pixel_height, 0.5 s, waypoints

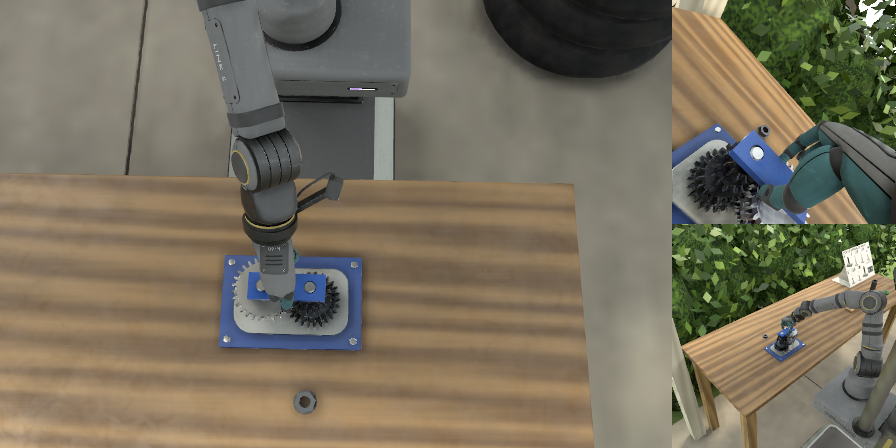R -68 910 183, 0 100 0, -2 0 -100, 18, tips 14 18 104, 13 61 105, 5 38 53. Base. Camera 1035, 0 96 28, 100 0 0

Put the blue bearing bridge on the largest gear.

R285285122500501500511t499491500i500508500m500499503 B500500500
